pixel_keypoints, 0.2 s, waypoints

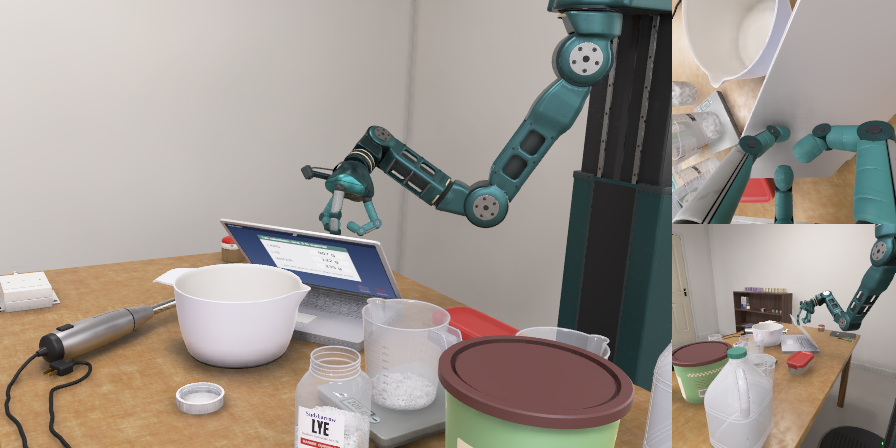R 4 31 1386, -22 95 -21, 42 29 86, 10, tips 0 0 153, 17 10 112, -17 10 112. Camera 514, 4 -97 -22

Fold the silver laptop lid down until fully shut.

R509470485491553483499559487t500497502i500500500m500500500
